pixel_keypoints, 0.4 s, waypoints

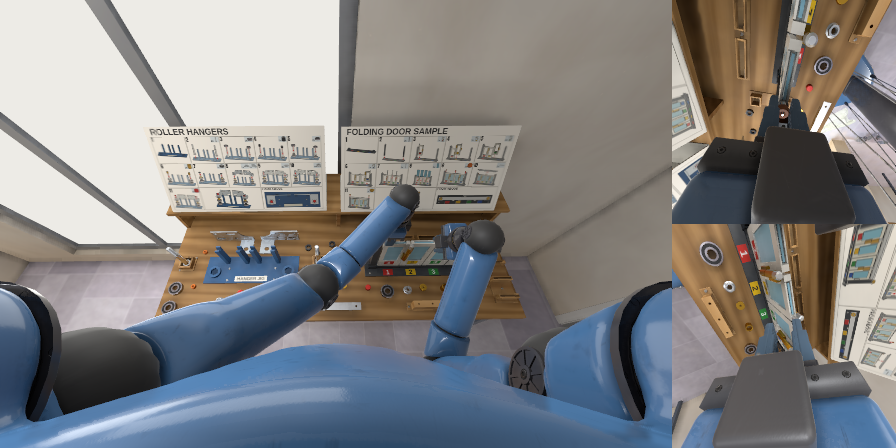R 317 63 742, 0 16 99, -1 -99 16, 24. L 180 52 821, 0 53 85, 1 85 -53, 17. Base. Head 0 58. Camera 957, 0 -53 -85

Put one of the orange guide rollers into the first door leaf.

R621524500602542499601517501 L559493502552532497550511506 B500500500
